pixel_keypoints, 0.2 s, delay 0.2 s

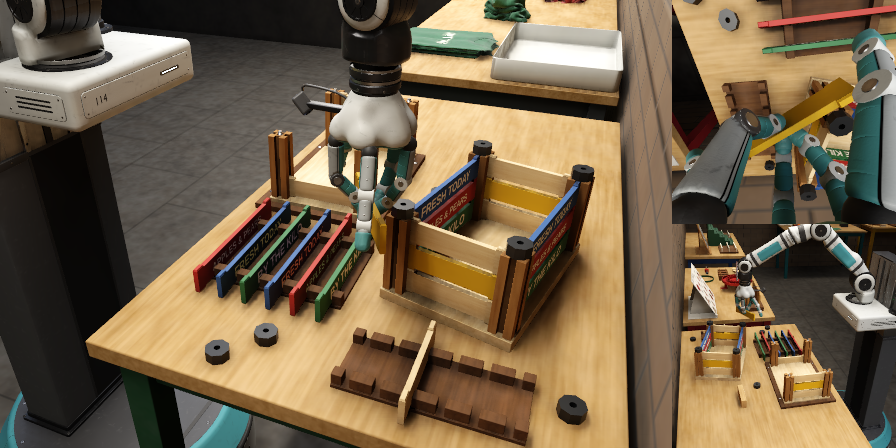R 45 -28 756, 0 86 51, 99 -8 14, 4, tips 0 -11 146, 94 -31 143, 6 7 146, -6 7 147, -98 -32 141. Base. Camera 558, 0 -86 -51

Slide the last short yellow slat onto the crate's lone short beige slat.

R519295607509420595526415603t500521485i496501502m488484487r512484486l499499499
